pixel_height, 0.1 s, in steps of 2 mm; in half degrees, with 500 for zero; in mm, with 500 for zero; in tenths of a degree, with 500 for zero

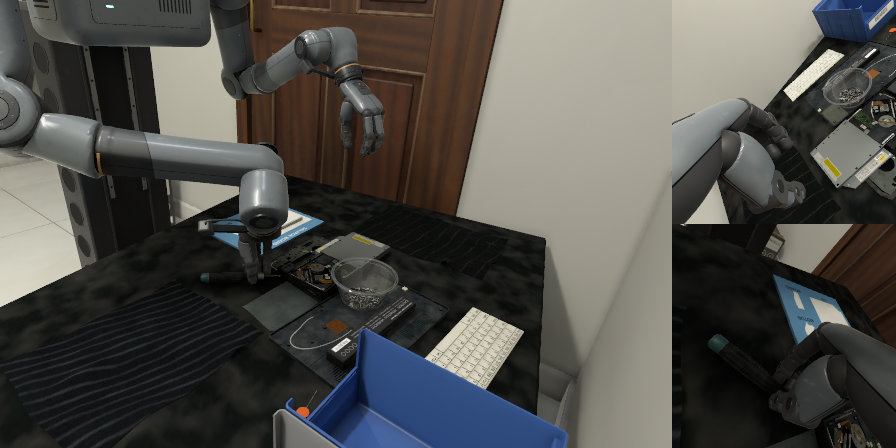R -132 440 665, 1 100 0, -24 0 97, 7, tips 17 33 123, 24 57 125, 6 57 124, -13 51 121. L 64 231 877, 0 100 1, -69 -1 72, 40, tips 17 -18 124, 26 -75 125, 6 -75 125, -13 -40 67. Base. Camera 960, 3 44 90, 100 -7 0

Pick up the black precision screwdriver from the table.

R249262271501502501493t506538481i498476488m500489494r500495497 L356144365500500500499t500500500i500500500m500500500r500500500 B500500500
